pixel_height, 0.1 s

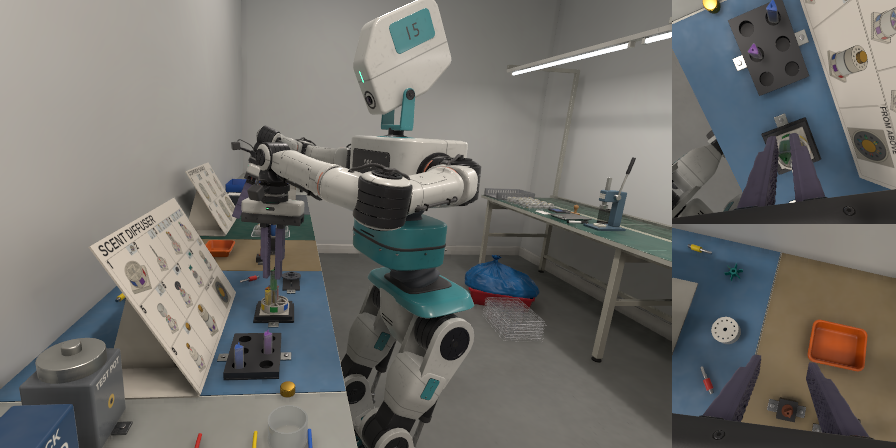R -307 270 1225, -38 92 -7, -18 0 98, 60. L -129 319 826, 0 100 -1, -99 0 12, 16. Base. Camera 449, 1 24 97, 100 -5 0

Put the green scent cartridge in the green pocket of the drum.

R237211179 L273270127501478499484 B500500500
